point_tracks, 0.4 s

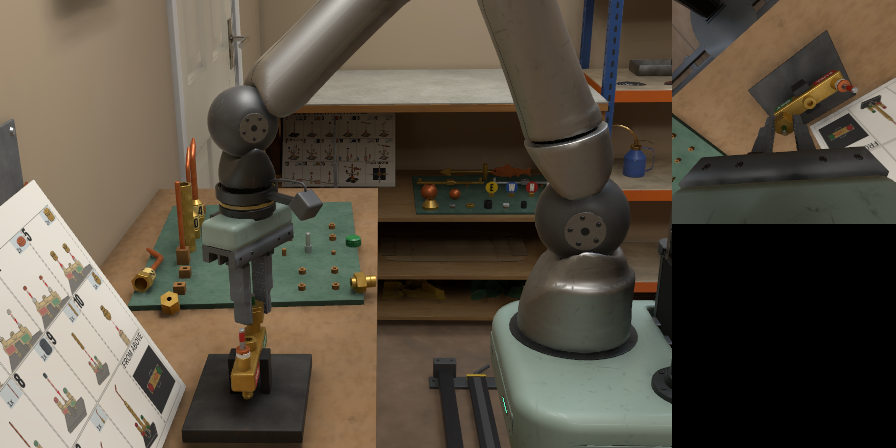R -98 98 1033, 2 94 34, -53 29 -79, 26. Base. Camera 549, -2 -94 -35
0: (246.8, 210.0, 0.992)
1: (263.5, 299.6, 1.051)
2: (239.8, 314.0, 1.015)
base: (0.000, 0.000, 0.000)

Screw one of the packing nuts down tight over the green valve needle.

0: (247.1, 212.3, 0.993)
1: (258.5, 306.1, 1.040)
2: (245.5, 311.6, 1.027)
